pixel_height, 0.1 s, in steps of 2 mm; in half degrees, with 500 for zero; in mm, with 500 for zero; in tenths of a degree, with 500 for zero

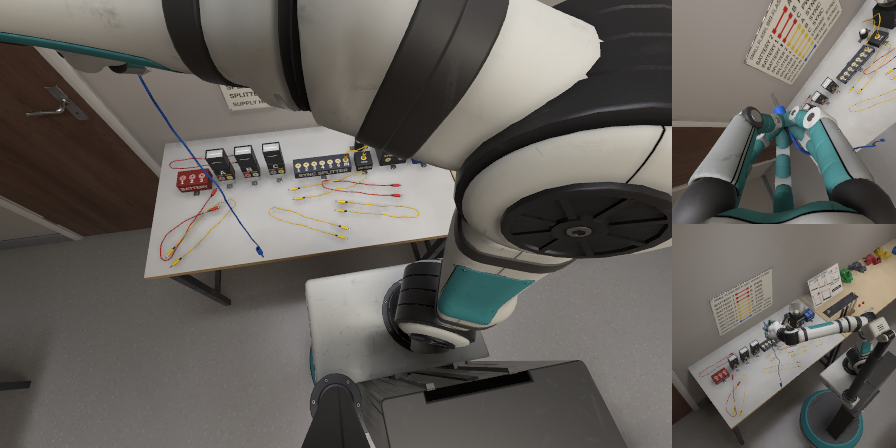R -285 231 417, -6 59 80, -26 77 -58, 6, tips 0 -9 144, 10 -4 145, 8 9 145, -8 9 144, -10 -3 145. Base. Camera 1741, 0 89 45, 100 0 0

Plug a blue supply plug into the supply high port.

R134032755500500500513t500520485i470510473m479474473r520475474l530510473 B489452500
